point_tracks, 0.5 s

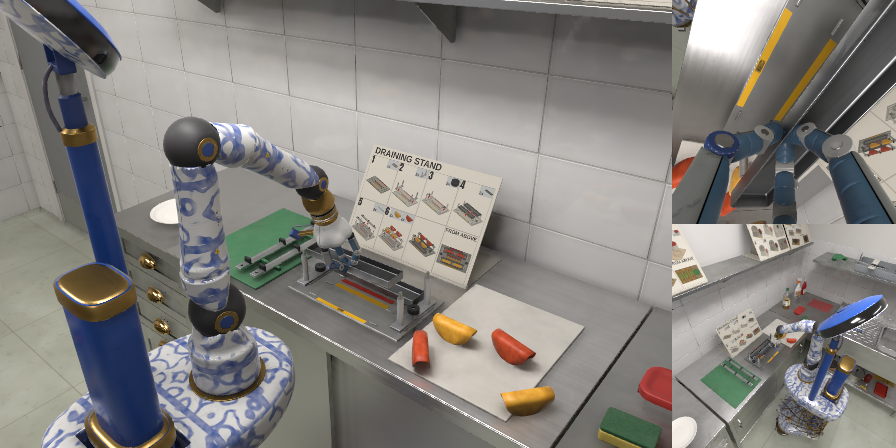R 25 97 1462, 31 74 59, 60 -64 48, 0, tips 0 -9 146, 5 4 147, -6 4 146. Base. Camera 1816, -4 -88 -47
0: (329.4, 226.5, 1.391)
1: (342.8, 266.3, 1.457)
2: (347.8, 260.7, 1.467)
3: (0.000, -0.009, 0.146)
4: (0.005, 0.004, 0.147)
5: (-0.006, 0.004, 0.146)
base: (0.000, 0.000, 0.000)

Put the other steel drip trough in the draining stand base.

0: (326.3, 257.0, 1.432)
1: (338.0, 295.7, 1.497)
2: (345.0, 287.6, 1.511)
3: (0.000, 0.006, 0.137)
4: (-0.014, -0.008, 0.132)
5: (0.012, -0.007, 0.132)
